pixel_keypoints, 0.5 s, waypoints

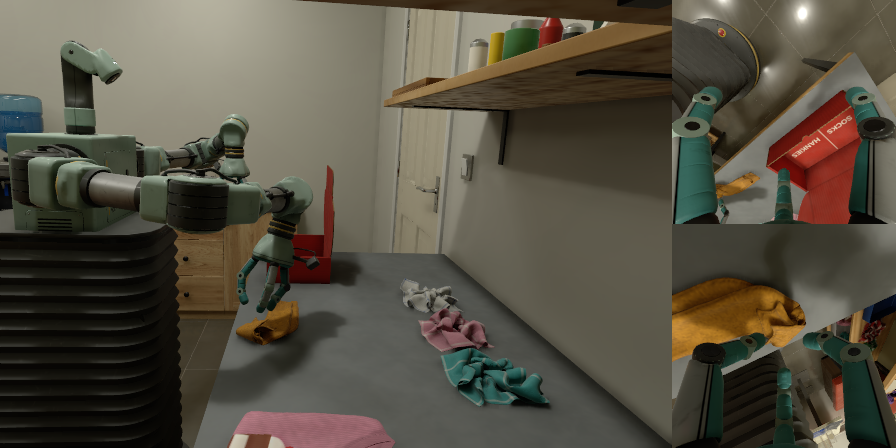R -165 169 985, -29 96 -6, -65 -24 -72, 49, tips 0 -33 147, 28 17 147, -28 17 147. L -326 -63 1467, -4 98 20, 17 -19 97, 142, tips 0 82 147, 71 -41 147, -71 -41 147. Base. Camera 443, 4 -98 -20

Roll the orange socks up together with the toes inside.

R414528446428604480397616476t500500500i500500500m500500500 L398414500408464500388475500
